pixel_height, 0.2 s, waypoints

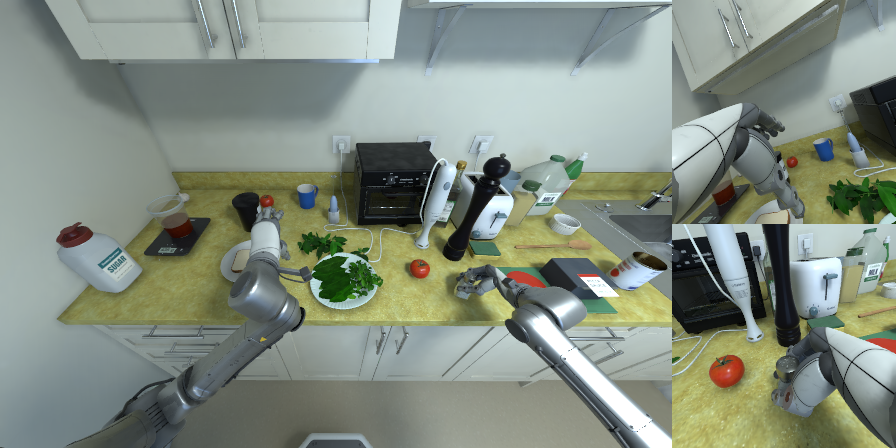R 394 603 404, -57 76 31, 48 1 88, 19, tips 15 30 133, 25 60 134, 7 71 134, -11 72 130. L -144 426 438, 6 71 71, 28 67 -69, 104, tips 9 10 133, 25 -112 135, 6 -113 135, -11 -113 131. Base. Head 0 41. Camera 654, 0 66 75, 100 0 0

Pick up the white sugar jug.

R461283047500500500486t490527490i499495498m499484493r501495499 L282234228500500500500t500500500i500500500m500500500 B500500500
